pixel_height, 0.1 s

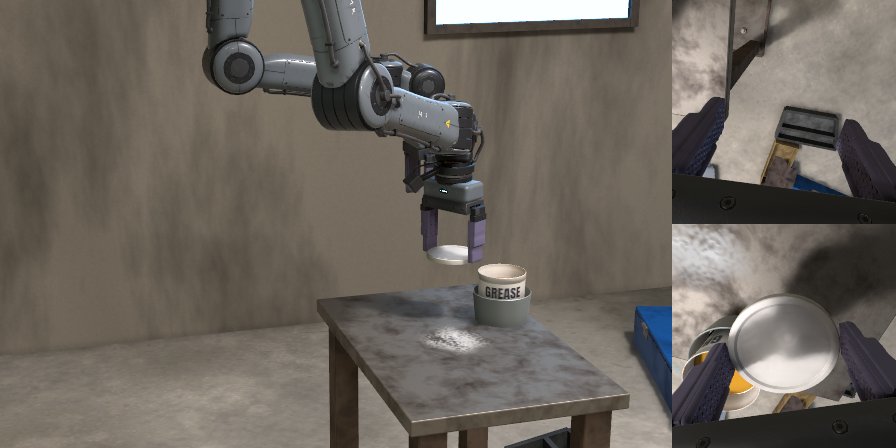R 195 558 1850, 0 100 0, -71 0 70, 89. L 160 514 2082, 0 100 0, -26 0 96, 94. Camera 678, 0 27 96, 100 1 0

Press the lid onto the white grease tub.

R479250120500500500486 L421191164
